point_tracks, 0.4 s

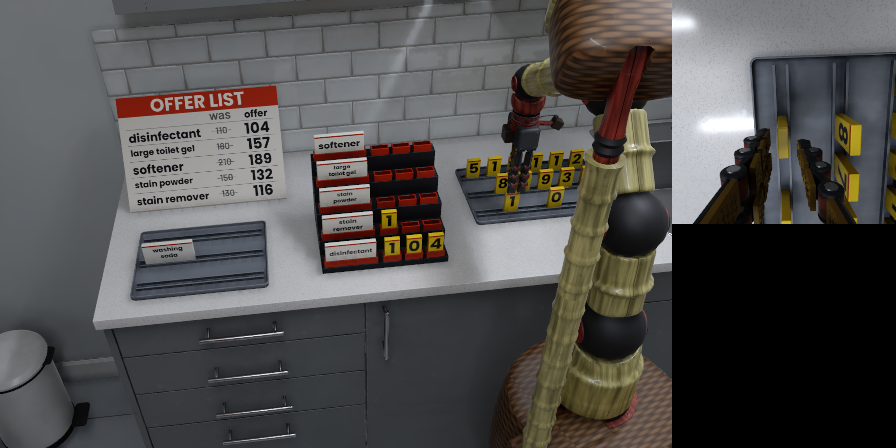R 449 -108 1757, 3 77 64, -11 -63 77, 26. Base. Camera 1142, -3 -77 -63
0: (520.3, 140.0, 1.680)
1: (516.5, 185.7, 1.739)
2: (510.8, 174.9, 1.775)
base: (0.000, 0.000, 0.000)

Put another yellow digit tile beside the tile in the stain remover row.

0: (519.4, 145.0, 1.688)
1: (515.6, 190.4, 1.747)
2: (510.1, 179.6, 1.783)
